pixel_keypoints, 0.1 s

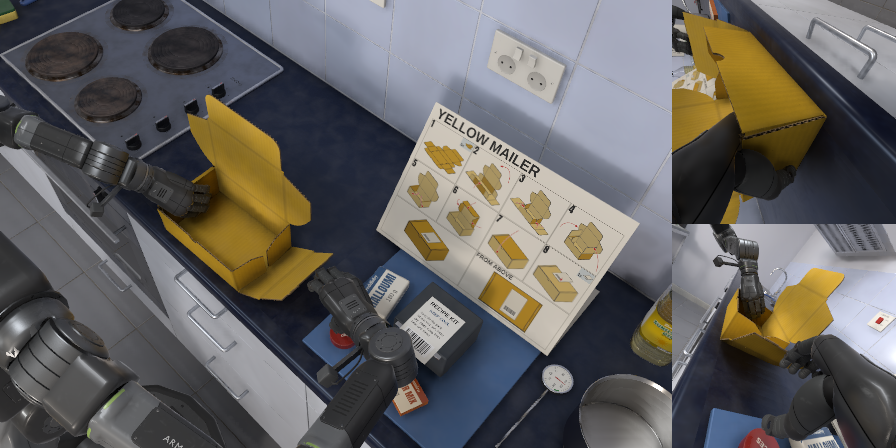R -21 149 1181, -26 16 95, -43 -90 3, 63, tips 15 8 124, 21 85 126, 4 85 125, -13 86 122, -27 88 109. L -304 -52 1399, 34 -6 94, -75 -62 24, 5, tips 15 -39 123, 21 -59 125, 4 -59 125, -13 -57 122, -27 -58 109. Base. Camera 1108, 1 -61 -80

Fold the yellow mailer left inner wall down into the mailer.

R506615500496648500479591500t500500500i500500500m500500500r500500500l500499500 L327470504356462503363469505t501487495i500508497m500503499r501503499l500500500 B500500500
